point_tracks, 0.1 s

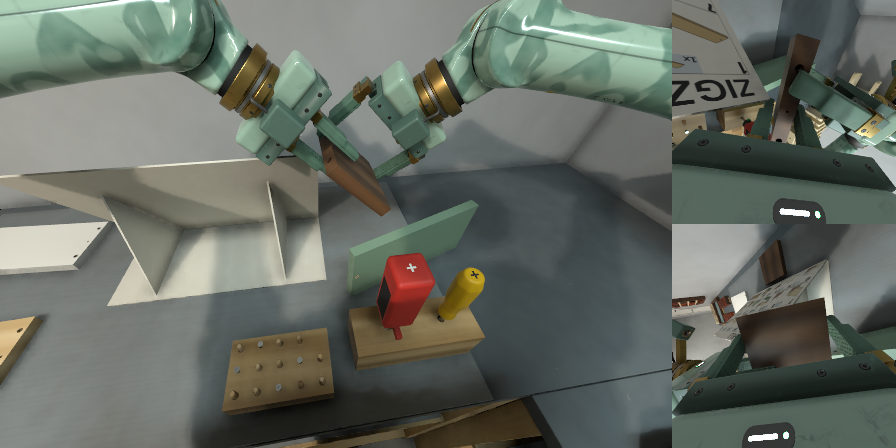R 26 -110 375, -71 36 60, 70 43 57, 110. L 5 -87 330, 69 43 58, 70 -57 -42, 28. Base. Head -9 45. Camera 446, 0 -71 -71
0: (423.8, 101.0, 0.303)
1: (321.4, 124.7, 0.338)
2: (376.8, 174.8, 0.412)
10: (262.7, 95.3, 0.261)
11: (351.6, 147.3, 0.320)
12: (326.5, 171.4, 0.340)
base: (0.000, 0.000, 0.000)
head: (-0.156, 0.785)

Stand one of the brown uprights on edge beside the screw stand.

0: (424.1, 100.7, 0.302)
1: (323.9, 126.6, 0.340)
2: (375.1, 173.1, 0.409)
10: (264.1, 97.1, 0.261)
11: (352.5, 148.4, 0.321)
12: (327.4, 172.4, 0.341)
